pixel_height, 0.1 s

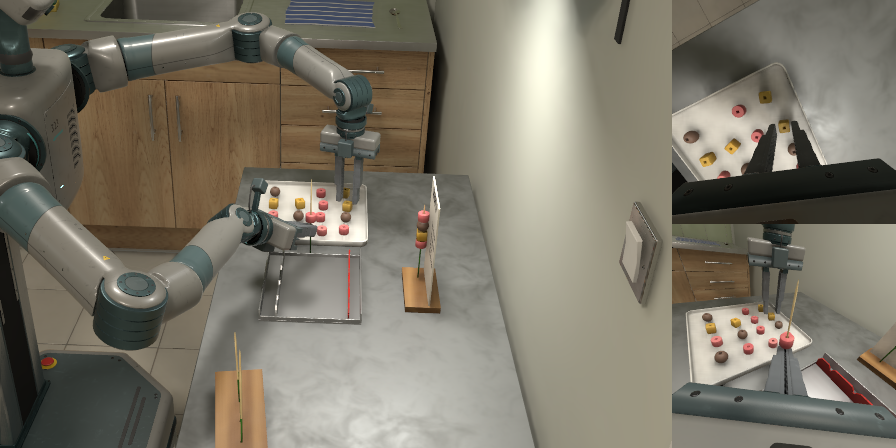R -29 944 1545, 56 44 70, 78 -1 -62, 2. L 57 965 1733, 0 100 0, 95 0 -31, 28. Base. Camera 1005, 2 51 86, 100 -3 0

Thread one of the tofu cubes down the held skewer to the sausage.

R308230059500500500498 L347204018500500500500 B500500500
